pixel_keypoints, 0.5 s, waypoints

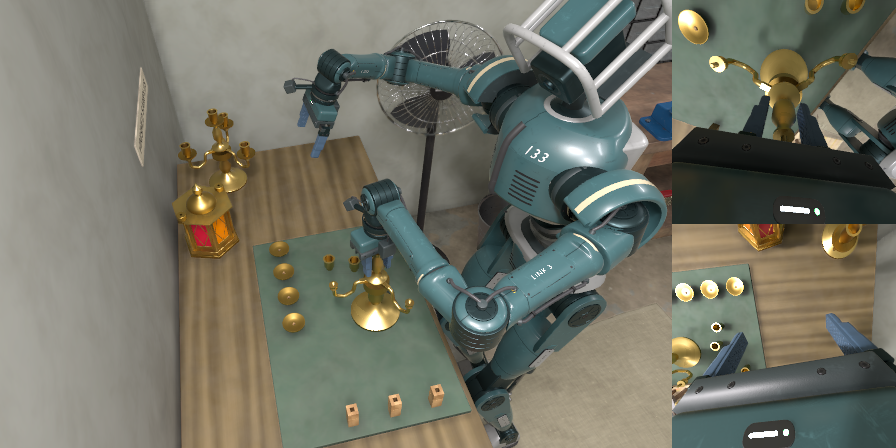R -70 -221 1335, -31 66 68, -31 -75 58, 110. L 91 93 1159, 3 69 72, 88 -36 31, 39. Base. Camera 1081, -3 -70 -72

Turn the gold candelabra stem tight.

R486312500479395500465345500 L542506500539546509541577490 B499500500
